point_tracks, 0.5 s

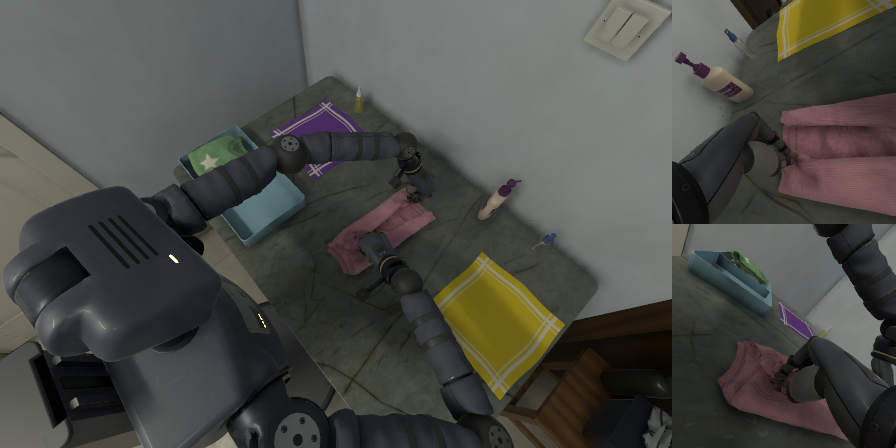R 80 76 890, -13 13 98, -43 -90 6, 0, tips 15 39 125, 19 53 126, 6 45 63, -10 42 56, -22 41 51. L 246 -79 972, -12 38 92, -91 -42 5, 0, tips 15 -40 125, 16 -53 126, 6 -45 63, -10 -43 56, -22 -42 51. Base. Camera 876, -2 -44 -90
0: (372.4, 246.4, 0.772)
1: (363.6, 251.8, 0.889)
2: (360.6, 245.6, 0.891)
3: (0.015, 0.039, 0.125)
4: (0.019, 0.053, 0.126)
5: (0.006, 0.045, 0.063)
6: (-0.010, 0.042, 0.056)
7: (-0.022, 0.041, 0.051)
10: (426.3, 179.5, 0.862)
11: (408.5, 197.2, 0.973)
12: (414.2, 199.8, 0.972)
13: (0.015, -0.040, 0.125)
14: (0.016, -0.053, 0.126)
15: (0.006, -0.045, 0.063)
16: (-0.010, -0.043, 0.056)
17: (-0.022, -0.042, 0.051)
base: (0.000, 0.000, 0.000)

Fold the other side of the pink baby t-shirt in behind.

0: (372.3, 246.4, 0.772)
1: (364.8, 254.5, 0.889)
2: (359.3, 242.9, 0.891)
3: (0.015, 0.023, 0.124)
4: (0.015, 0.070, 0.125)
5: (0.006, 0.044, 0.074)
6: (-0.010, 0.041, 0.063)
7: (-0.021, 0.039, 0.058)
10: (426.3, 179.6, 0.862)
11: (405.8, 196.1, 0.973)
12: (416.9, 201.0, 0.971)
13: (0.015, -0.023, 0.124)
14: (0.015, -0.071, 0.125)
15: (0.006, -0.043, 0.072)
16: (-0.010, -0.040, 0.066)
17: (-0.022, -0.040, 0.058)
